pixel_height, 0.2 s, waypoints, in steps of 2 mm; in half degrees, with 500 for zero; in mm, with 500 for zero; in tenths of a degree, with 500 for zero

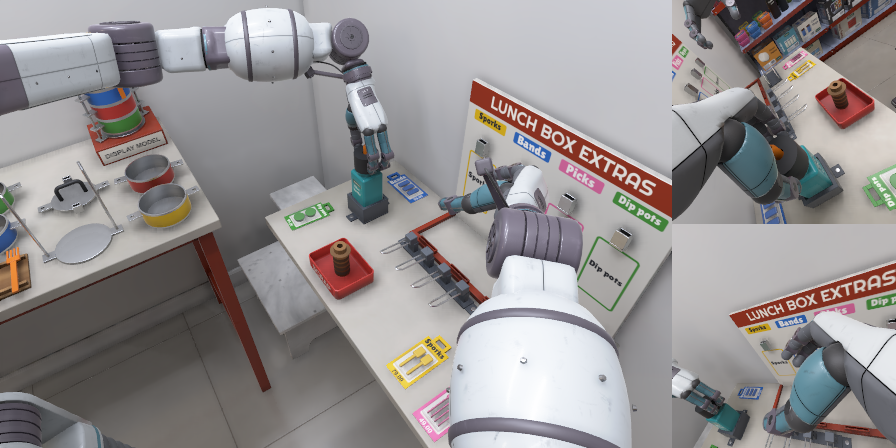R 189 493 562, -42 57 71, 86 1 51, 84, tips 21 6 153, 30 110 155, 6 110 155. L 25 624 857, -1 100 1, -45 -1 89, 57, tips 21 -19 153, 31 -97 155, 6 -96 155. Base. Camera 1576, -5 70 71, 100 7 0

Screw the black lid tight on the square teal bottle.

R472190542500500500501t500500500i500500500m500500500 L365156476499453499508t500505500i499497500m500497500 B500500500
